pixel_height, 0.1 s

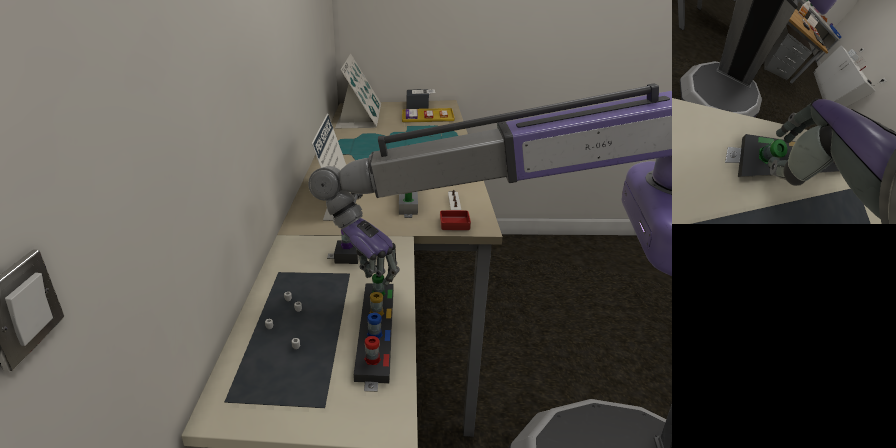R 56 606 926, 0 100 0, 82 0 -58, 32, tips 15 24 122, 24 71 123, 7 71 123, -9 31 78, -18 32 70. Base. Camera 671, -3 46 89, 100 6 0

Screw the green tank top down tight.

R377274066500499500499t500500500r500500500l501501499 B500500500
